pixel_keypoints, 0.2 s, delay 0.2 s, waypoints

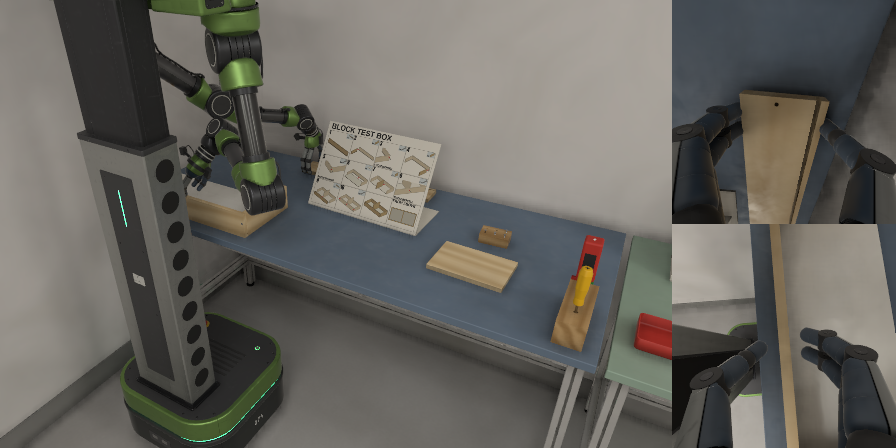R -475 -115 1764, -39 59 70, 51 -49 70, 36, tips 0 -27 146, 12 26 147, -12 26 146. L -88 -235 2173, 0 87 50, 50 -43 75, 78, tips 0 46 145, 12 -49 146, -12 -49 146. Base. Camera 905, -1 -86 -50

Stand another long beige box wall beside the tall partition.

R363410500348453498362440502t500500500i500500500m500500500 L469368507475404505464415510t500454486i500539493m500538494 B500500500
